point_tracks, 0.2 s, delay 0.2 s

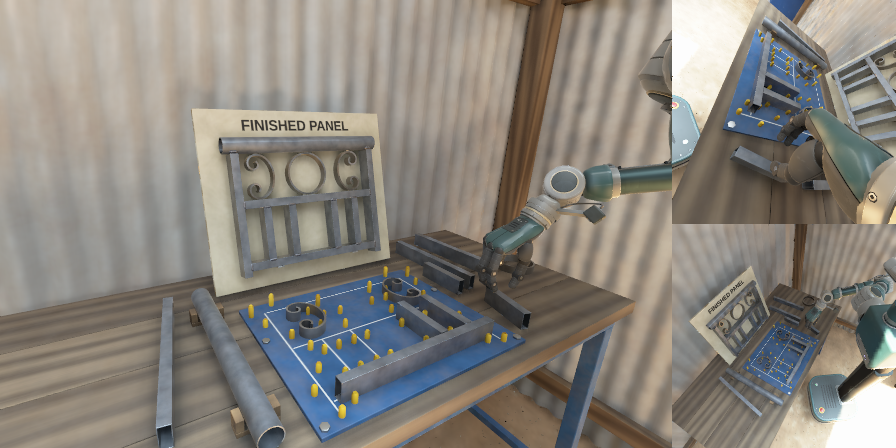R 340 121 743, -4 95 30, -98 2 -20, 32, tips 15 23 125, 23 71 125, 6 70 126, -10 40 66, -22 39 59. Base. Camera 400, 3 -95 -30
0: (512.6, 226.3, 0.706)
1: (512.9, 281.4, 0.748)
2: (490.0, 282.8, 0.738)
3: (0.015, 0.023, 0.125)
4: (0.023, 0.071, 0.125)
5: (0.006, 0.070, 0.126)
6: (-0.010, 0.040, 0.066)
7: (-0.022, 0.039, 0.059)
base: (0.000, 0.000, 0.000)

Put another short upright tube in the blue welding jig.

0: (520.9, 229.2, 0.711)
1: (520.5, 283.6, 0.754)
2: (499.0, 285.8, 0.740)
4: (0.024, 0.070, 0.125)
5: (0.006, 0.070, 0.125)
6: (-0.010, 0.040, 0.065)
7: (-0.021, 0.039, 0.059)
